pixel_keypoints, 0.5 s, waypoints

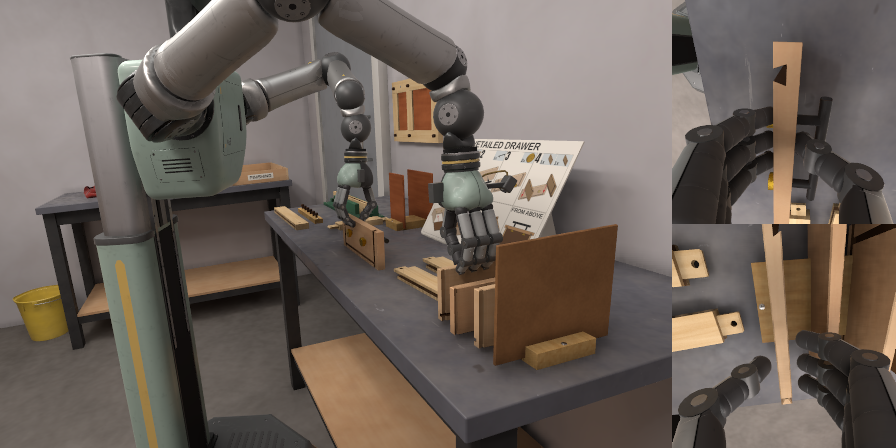R 214 58 733, 9 98 15, 31 12 -94, 23, tips 0 -21 145, 23 19 147, 0 19 147, -23 19 147. L 50 -11 1154, 0 99 16, 96 -4 26, 12, tips 0 16 145, 23 -15 147, 0 -14 146, -23 -13 146. Base. Camera 1141, -7 -97 -22

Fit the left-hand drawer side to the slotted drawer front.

R624454502620557502635566502t500500500i500500501m500501500r500501500 L518426502521495499514495502t500480491i500512495m500511495r500511496 B500500500
